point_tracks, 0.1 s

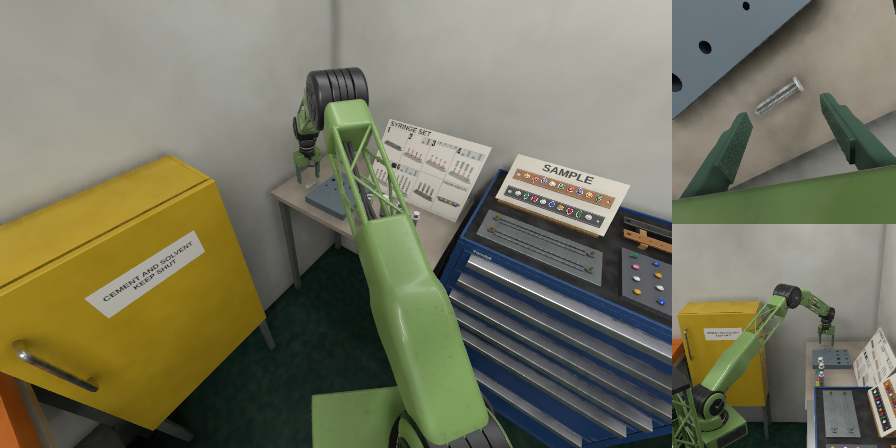R -125 -208 1223, -3 70 71, -85 36 -39, 80. Base. Head -5 44. Camera 741, 0 -72 -69
0: (306.3, 154.0, 1.137)
1: (317.1, 174.0, 1.243)
2: (297.7, 180.5, 1.204)
base: (0.000, 0.000, 0.000)
head: (-0.090, 0.768)

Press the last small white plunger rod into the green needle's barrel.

0: (304.7, 154.6, 1.128)
1: (317.4, 175.3, 1.228)
2: (295.9, 179.3, 1.208)
